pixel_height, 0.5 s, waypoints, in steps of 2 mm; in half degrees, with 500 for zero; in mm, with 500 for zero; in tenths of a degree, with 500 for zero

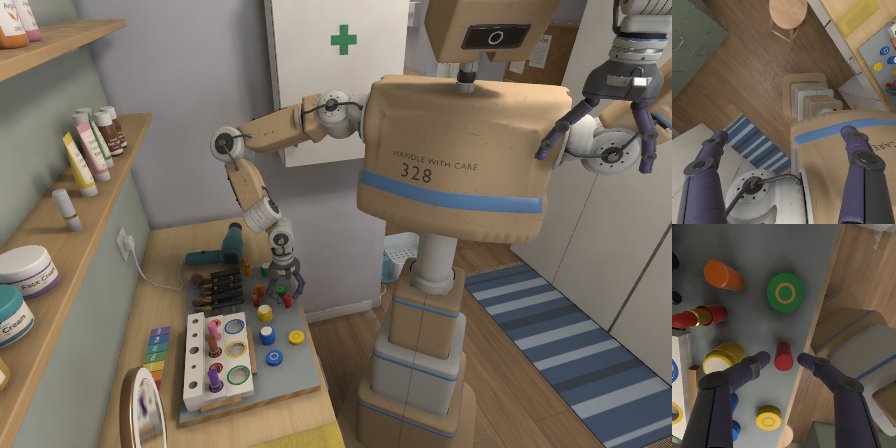R -150 777 802, 0 100 0, 90 0 43, 31, tips 0 -24 146, 0 23 147. L 417 233 558, 0 100 0, -93 0 38, 126, tips 0 75 146, 0 -74 147. Base. Camera 1620, 0 54 84, 100 1 0

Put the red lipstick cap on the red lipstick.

R286296422500500500485t500509500i500492500 L592157694 B500500500
